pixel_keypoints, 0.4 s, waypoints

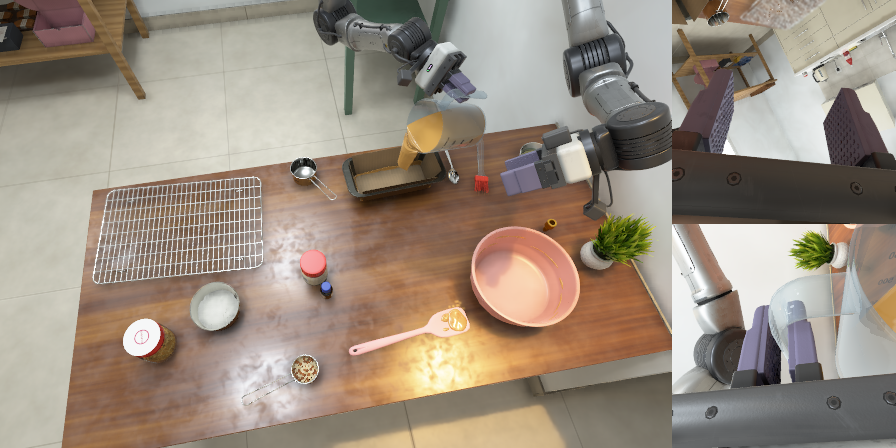R 272 -278 840, 63 74 -23, -37 55 75, 10. L 293 -80 655, -80 25 54, -44 37 -82, 70. Base. Camera 896, -1 -45 -89

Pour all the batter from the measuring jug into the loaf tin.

R579254497622301496616312489 L759388499 B500500500
